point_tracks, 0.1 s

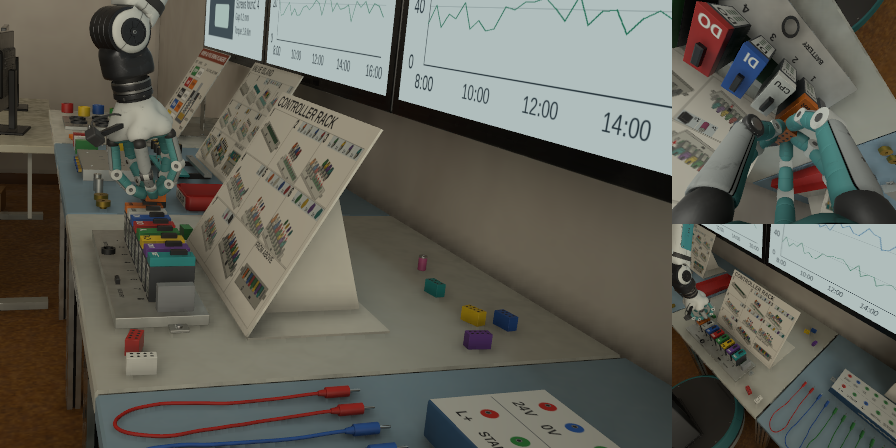R -293 -56 1292, 11 92 39, -15 -37 92, 16, tips 0 -10 145, 17 -5 143, 9 14 144, -9 18 145, -12 -8 142. Base. Camera 1160, 9 -97 -24
0: (137.1, 115.3, 1.246)
1: (151.5, 191.5, 1.276)
2: (152.8, 184.2, 1.308)
3: (0.000, -0.010, 0.145)
4: (0.017, -0.005, 0.143)
5: (0.009, 0.014, 0.144)
6: (-0.009, 0.018, 0.145)
7: (-0.012, -0.008, 0.142)
base: (0.000, 0.000, 0.000)

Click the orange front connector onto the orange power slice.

0: (136.9, 118.4, 1.247)
1: (151.5, 192.8, 1.284)
2: (152.3, 188.6, 1.303)
3: (0.000, 0.009, 0.132)
4: (-0.006, 0.001, 0.129)
5: (-0.004, -0.007, 0.127)
6: (0.004, -0.007, 0.127)
7: (0.004, 0.002, 0.129)
